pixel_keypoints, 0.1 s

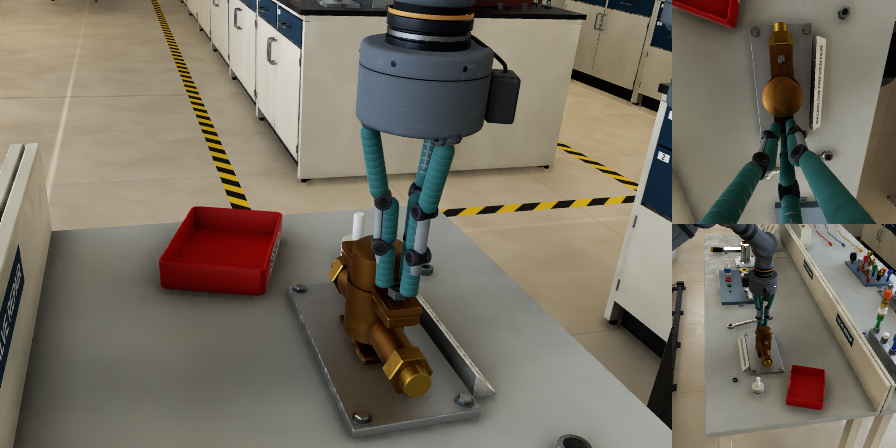R 57 44 588, -6 90 42, 54 -33 78, 12. Camera 396, 6 -91 -42

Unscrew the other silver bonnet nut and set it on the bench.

R578378500548579509579567492
